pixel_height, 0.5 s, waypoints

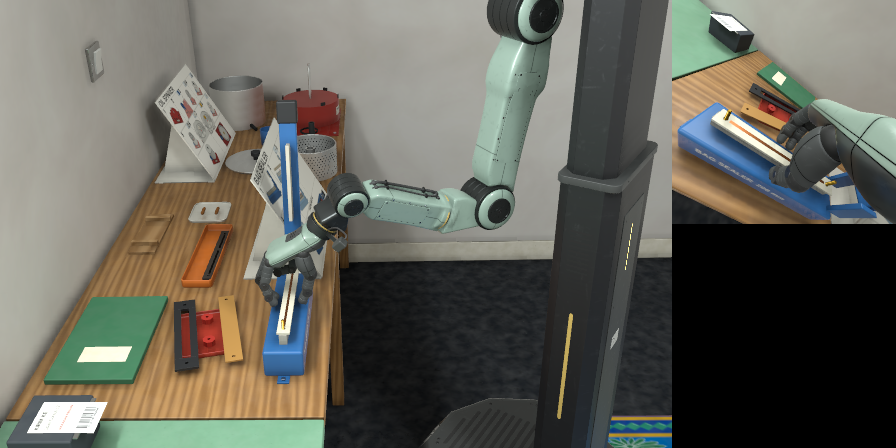R -132 850 1312, -4 100 1, -100 -4 5, 41, tips 19 26 149, 31 86 150, 9 86 150, -13 50 72. Base. Camera 941, -2 46 89, 100 4 0

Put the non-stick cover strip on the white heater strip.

R287292099500501500504t500498500i500501500m500503500r500499508
